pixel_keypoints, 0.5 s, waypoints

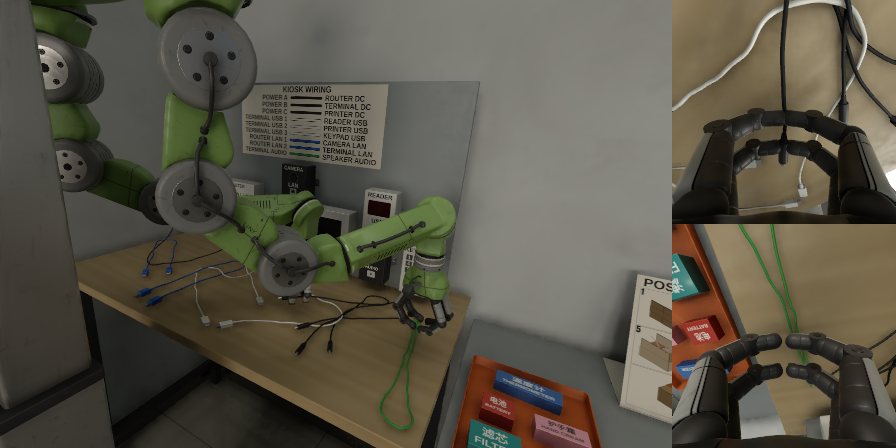R 186 229 733, -3 95 32, -77 -23 59, 3, tips 19 -9 131, 18 10 130, -18 9 131, -18 -9 130. L -105 205 890, -11 96 27, 23 29 -93, 0, tips 19 5 129, 18 -4 129, -18 -10 129, -18 10 129. Base. Camera 1336, 6 -96 -28

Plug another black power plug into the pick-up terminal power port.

R589580500589657498577648503t500500500i500500500m500499499r500500499 L464547499461612495460604503t500482486i500527476m500529477r500471476 B500500500
